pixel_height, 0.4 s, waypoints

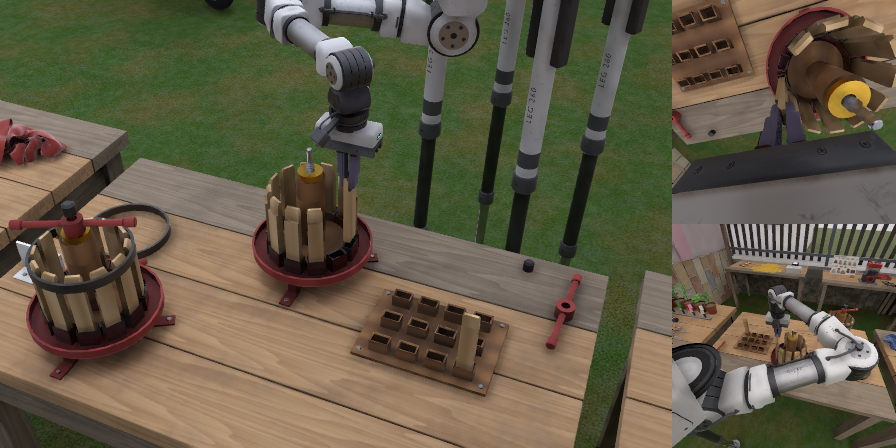R 19 783 1124, 0 100 -1, -92 0 40, 8. Base. Camera 1016, 0 62 78, 100 1 0

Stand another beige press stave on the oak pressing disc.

R348182227500500500492 B500500500
